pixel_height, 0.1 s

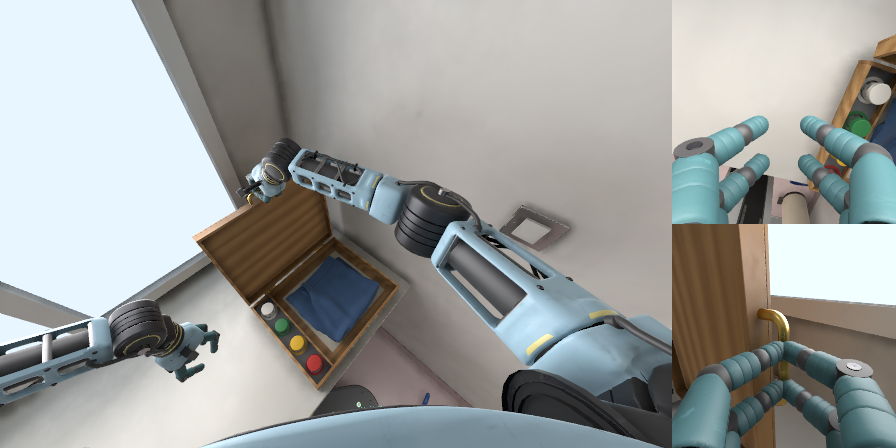R -216 433 497, -49 74 46, -54 -67 50, 0, tips 19 -5 128, 19 4 128, -19 3 129, -19 -5 129. L -325 614 107, 0 100 0, 46 0 89, 25, tips 19 21 131, 19 -20 131, -19 -20 131, -19 20 131. Base. Head -8 50. Camera 857, 0 77 64, 100 0 0

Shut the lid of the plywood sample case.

R260188421500500500500t500510495i500483490m500483490r500517490 L200352242500500500501t500501500i500500500m500501500r500500500 B500500500 E501500
